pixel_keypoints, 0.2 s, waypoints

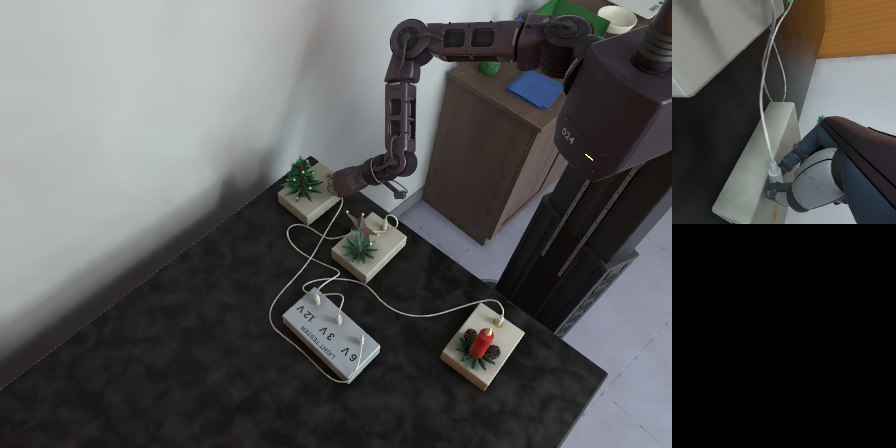R 3 -90 1306, -38 -3 93, -83 45 -33, 2, tips 12 30 105, 12 53 107, 5 37 62, -8 34 55, -18 33 50. Base. Camera 2071, 0 -57 -82

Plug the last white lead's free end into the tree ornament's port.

R520443503503444502499447504t501506498i502487496m500500499r500500500l500500500 B500500500
